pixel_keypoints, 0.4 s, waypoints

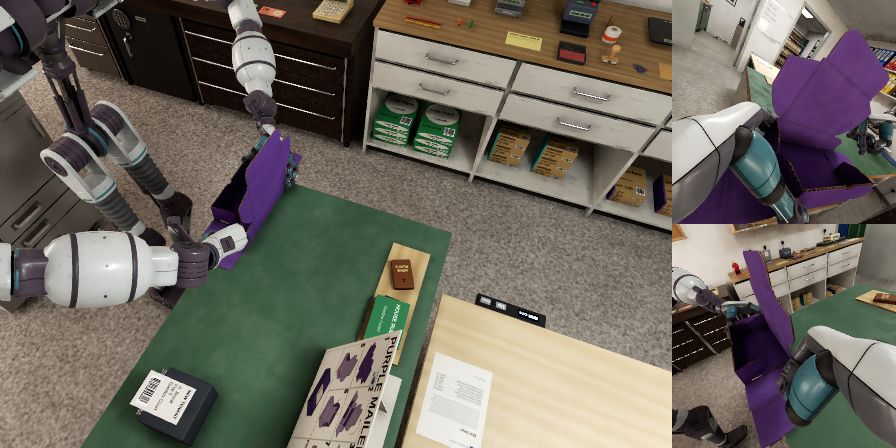R -310 36 1158, -41 2 91, 87 -29 40, 0, tips 30 55 100, 26 60 153, 9 54 93. L -227 -155 1356, -37 92 -13, -92 -34 20, 119, tips 23 17 149, 29 -139 146, 6 -138 150. Base. Camera 1879, 3 -59 -81

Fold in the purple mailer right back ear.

R423520492399530479407529482t500499500i500500502m499500501 L442375500t500479504i499509503m501510502 B500500500
